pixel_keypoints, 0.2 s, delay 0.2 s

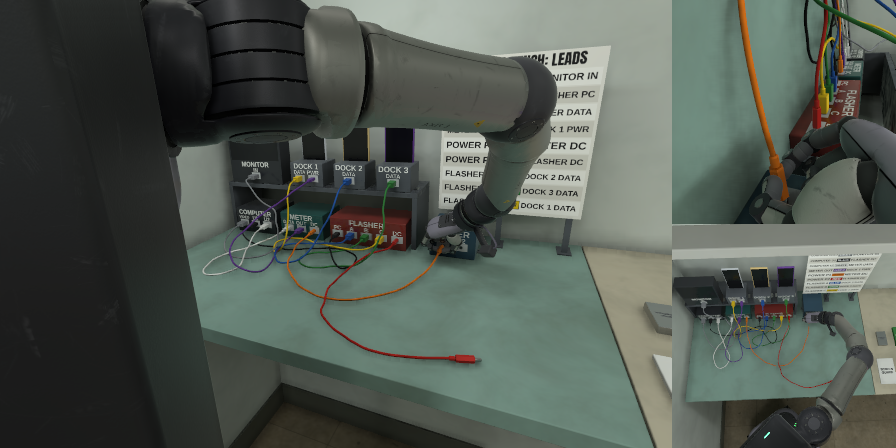R 238 58 844, 24 60 76, -93 -10 36, 0, tips 21 32 89, 16 49 93, 5 38 52, -9 36 46. Base. Camera 362, -5 -94 -33

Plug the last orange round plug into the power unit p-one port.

R602489501610539499597536503t497490502i498508498m500499504r500499504 B500500500
